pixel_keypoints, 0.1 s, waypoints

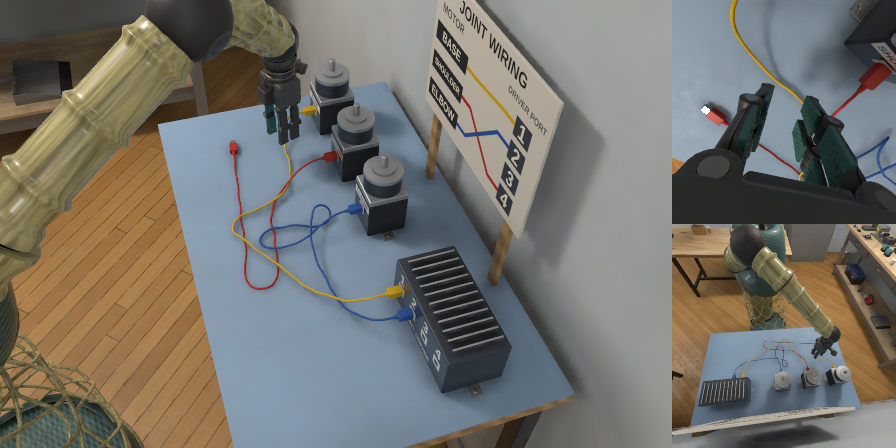R -119 -214 1557, -1 67 75, 61 60 -52, 34. Camera 1113, 1 -67 -74

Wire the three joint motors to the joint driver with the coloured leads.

R405278529398341519421342536
